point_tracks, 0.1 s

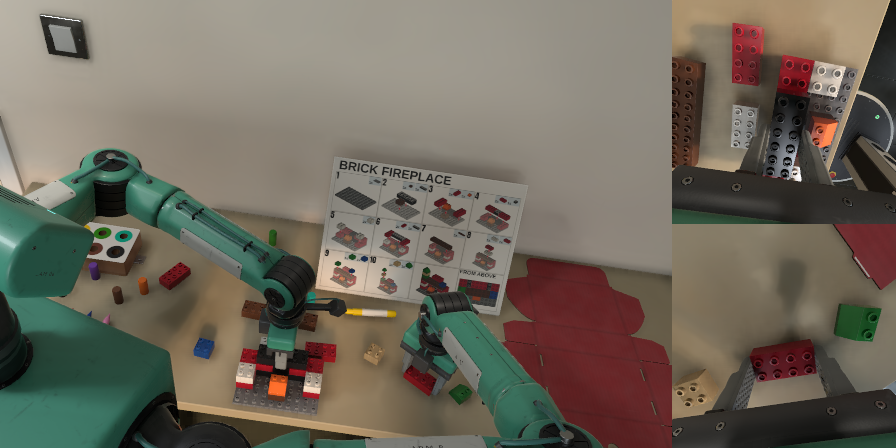R 171 305 1163, -11 72 69, 77 50 -40, 62. L -101 247 1108, -11 72 68, -9 68 -73, 30. Base. Camera 1012, 11 -72 -68
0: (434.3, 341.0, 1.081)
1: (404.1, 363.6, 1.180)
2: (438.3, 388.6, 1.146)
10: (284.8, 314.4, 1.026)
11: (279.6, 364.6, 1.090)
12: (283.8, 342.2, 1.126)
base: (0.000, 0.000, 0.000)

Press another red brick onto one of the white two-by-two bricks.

0: (434.5, 341.1, 1.081)
1: (406.1, 365.1, 1.178)
2: (436.2, 387.1, 1.149)
10: (283.7, 317.1, 1.032)
11: (279.9, 360.0, 1.106)
12: (281.6, 351.2, 1.121)
